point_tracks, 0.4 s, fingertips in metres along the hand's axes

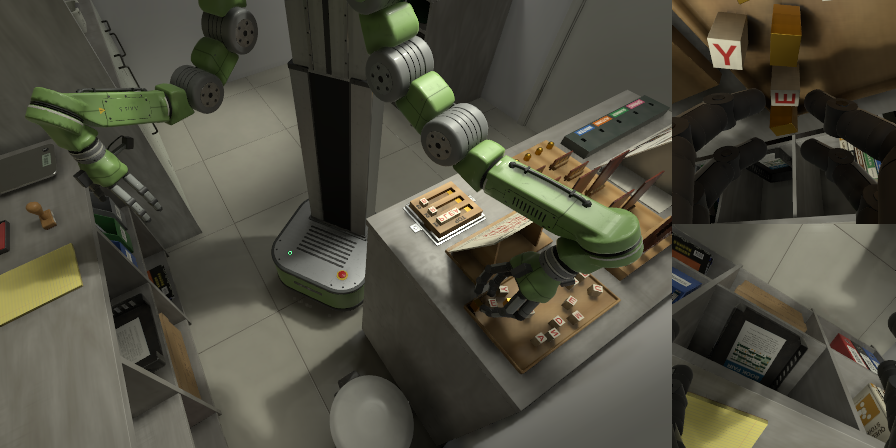R -498 -53 832, 4 60 80, 89 34 -30, 126, tips 18 -74 147, 18 74 147, -18 74 147, -18 -74 147. L 322 159 726, -42 55 72, 3 80 -59, 23, tips 18 20 147, 18 -20 146, -18 -19 146, -18 20 146. Base. Camera 736, -4 -60 -80
0: (98.8, 164.3, 0.736)
1: (106.9, 191.2, 0.854)
2: (150.3, 210.9, 0.811)
3 thumb: (0.018, -0.074, 0.147)
4 index: (0.018, 0.074, 0.147)
5 middle: (-0.018, 0.074, 0.147)
6 ring: (-0.018, -0.074, 0.147)
10: (536.7, 273.4, 0.639)
11: (491.6, 308.6, 0.713)
12: (485.5, 289.2, 0.739)
13 thumb: (0.018, 0.020, 0.147)
14 index: (0.018, -0.020, 0.146)
15 middle: (-0.018, -0.019, 0.146)
16 ring: (-0.018, 0.020, 0.146)
base: (0.000, 0.000, 0.000)

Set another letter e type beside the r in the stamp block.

0: (98.8, 164.2, 0.736)
1: (106.9, 191.2, 0.854)
2: (150.3, 210.8, 0.811)
10: (535.8, 274.7, 0.642)
11: (490.4, 307.7, 0.719)
12: (485.6, 292.3, 0.739)
13 thumb: (0.018, 0.015, 0.147)
14 index: (0.018, -0.016, 0.146)
15 middle: (-0.018, -0.015, 0.146)
16 ring: (-0.018, 0.015, 0.146)
